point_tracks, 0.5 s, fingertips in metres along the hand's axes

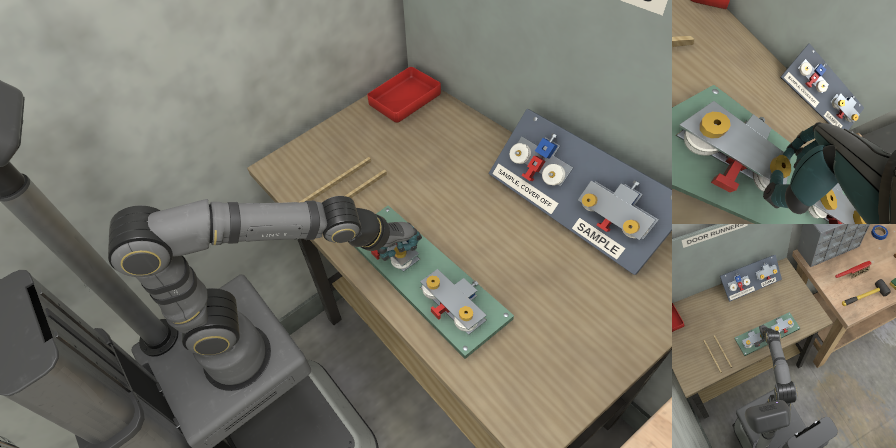R 128 59 1027, 16 62 77, 92 -39 12, 10, tips 16 24 90, 15 55 92, 6 37 55. Base. Camera 891, -17 -61 -77
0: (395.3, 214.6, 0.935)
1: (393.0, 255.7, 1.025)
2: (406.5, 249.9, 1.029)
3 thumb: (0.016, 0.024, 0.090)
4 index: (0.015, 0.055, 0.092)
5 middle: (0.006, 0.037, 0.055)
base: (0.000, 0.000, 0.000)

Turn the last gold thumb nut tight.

0: (394.1, 215.7, 0.937)
1: (394.8, 251.1, 1.034)
2: (403.3, 255.3, 1.025)
3 thumb: (0.016, 0.038, 0.083)
4 index: (0.018, 0.039, 0.084)
5 middle: (0.006, 0.038, 0.053)
